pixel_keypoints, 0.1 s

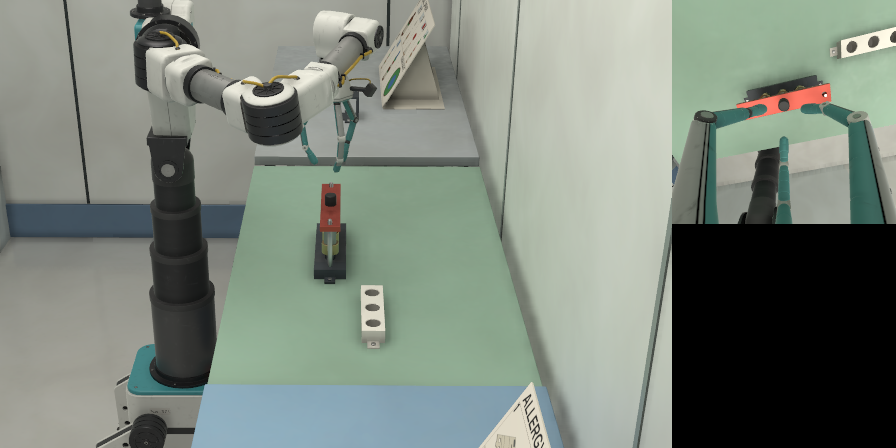R -10 -138 2268, -2 90 43, -68 30 -66, 60, tips 0 -36 200, 31 18 199, -31 18 199. Base. Camera 1109, 0 -90 -44

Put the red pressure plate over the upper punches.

done
